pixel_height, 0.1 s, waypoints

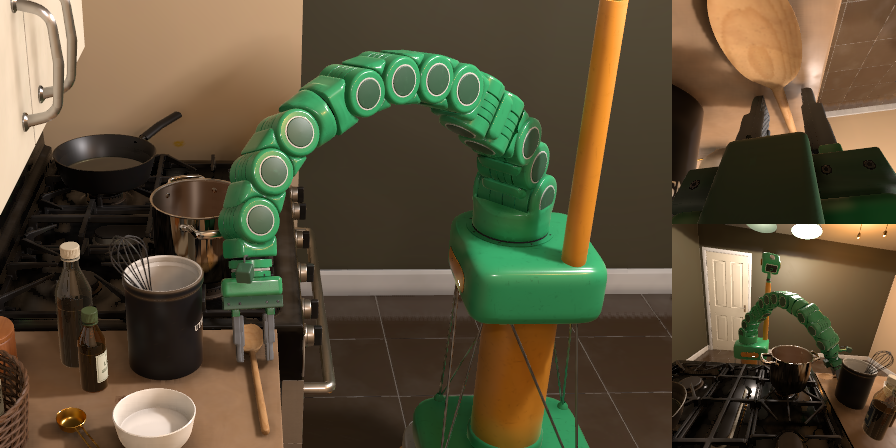R -97 906 1409, 8 88 -46, 99 -1 16, 36. Camera 926, 2 43 90, 100 -4 0

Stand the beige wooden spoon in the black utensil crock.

R254352021500500500464
